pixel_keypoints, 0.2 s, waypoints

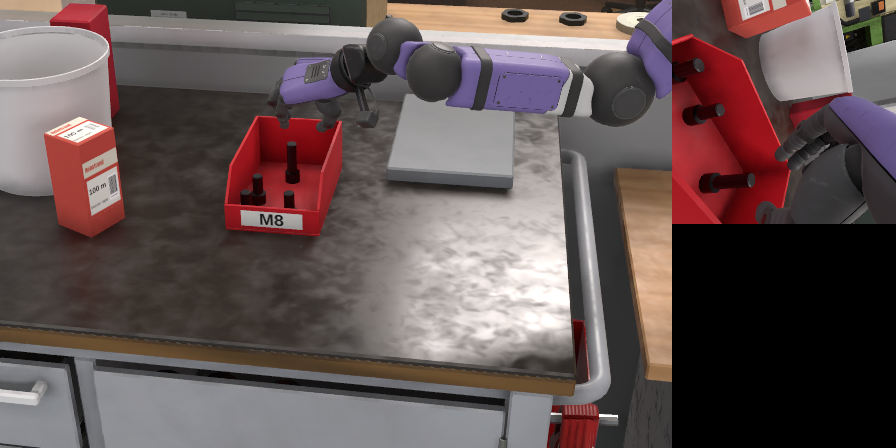R -49 -154 1536, -6 44 89, -98 -18 2, 40, tips 15 20 122, 21 75 123, 4 75 123, -13 75 119, -28 77 107. Base. Camera 1735, -1 -86 -51

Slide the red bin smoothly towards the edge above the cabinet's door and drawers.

R494281497498363495456346491t500500500i500500500m500500500r500500500l500500500 B500500500
